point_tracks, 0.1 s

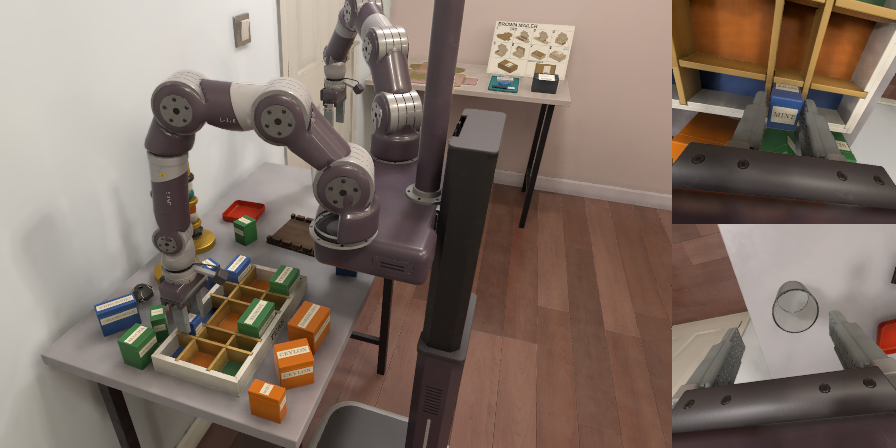R -4 -337 1630, -1 85 53, -35 49 -80, 94. L -320 210 1064, -1 85 53, -34 49 -80, 38. Base. Camera 813, 1 -85 -53
0: (334.0, 87.3, 1.567)
1: (339.5, 117.5, 1.676)
2: (327.7, 128.5, 1.585)
10: (180.5, 275.3, 1.000)
11: (181.4, 327.4, 1.041)
12: (196.7, 310.2, 1.087)
base: (0.000, 0.000, 0.000)

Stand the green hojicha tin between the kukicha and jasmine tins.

10: (179.9, 273.8, 0.998)
11: (179.9, 327.1, 1.035)
12: (197.1, 307.9, 1.087)
